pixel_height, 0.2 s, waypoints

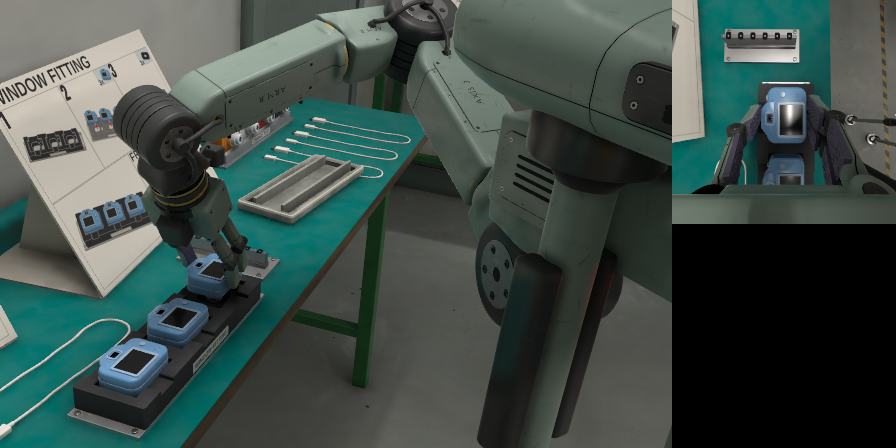R -125 479 852, 16 88 45, 94 0 -33, 56. Base. Camera 556, 3 44 90, 100 -7 0

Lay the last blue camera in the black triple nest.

R211267068501499499491 B500500500
